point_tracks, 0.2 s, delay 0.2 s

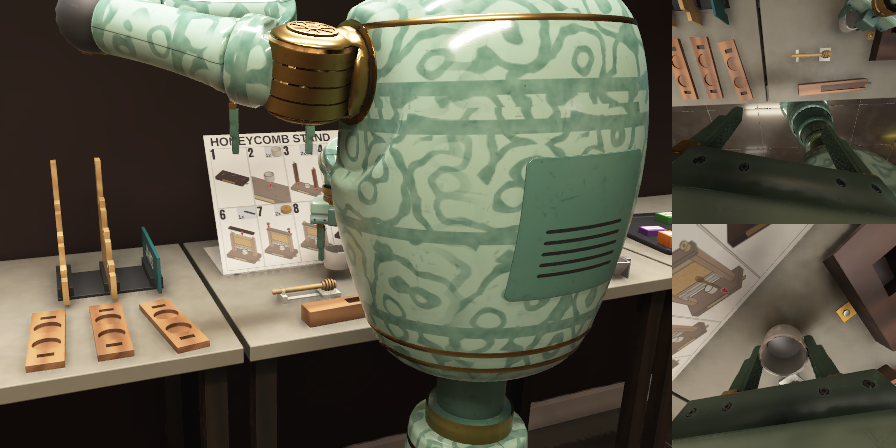R 2 67 1428, -2 96 28, 99 6 -11, 56. L -106 -129 1117, -2 96 28, 99 -1 13, 110. Base. Camera 509, 2 -96 -28
0: (337.5, 199.7, 1.394)
1: (318.5, 253.2, 1.432)
2: (353.7, 255.4, 1.424)
10: (271.3, 71.8, 1.083)
11: (310.4, 145.5, 1.125)
12: (232.1, 145.3, 1.109)
base: (0.000, 0.000, 0.000)

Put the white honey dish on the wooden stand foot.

0: (382.9, 177.4, 1.401)
1: (363.7, 231.4, 1.438)
2: (397.2, 233.3, 1.430)
10: (272.0, 71.7, 1.083)
11: (310.9, 145.4, 1.125)
12: (232.7, 145.2, 1.109)
